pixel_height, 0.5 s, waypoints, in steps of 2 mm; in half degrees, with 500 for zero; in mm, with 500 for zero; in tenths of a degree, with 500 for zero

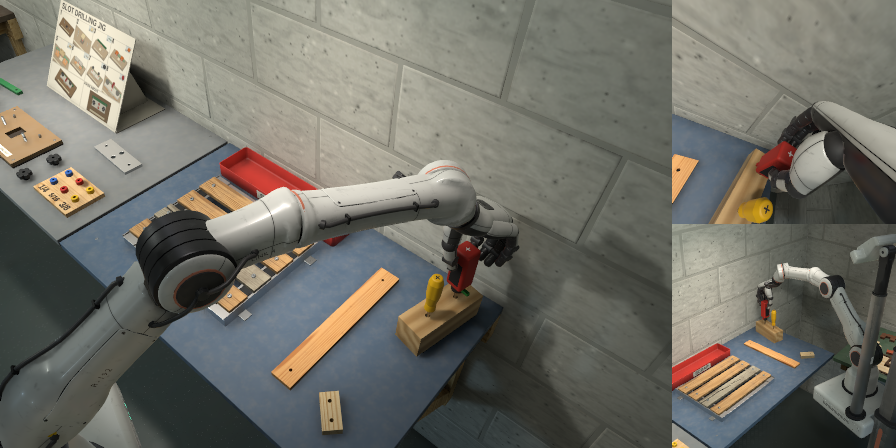R 282 811 723, 2 100 0, 80 -1 60, 47, tips 22 33 176, 30 101 178, 6 101 178, -18 96 173, -39 98 156. Base. Camera 1875, 2 71 71, 100 -2 0

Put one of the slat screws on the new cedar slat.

R471231567500500500515t500492500i500506499m500506499r500512500l500512500 B500500500
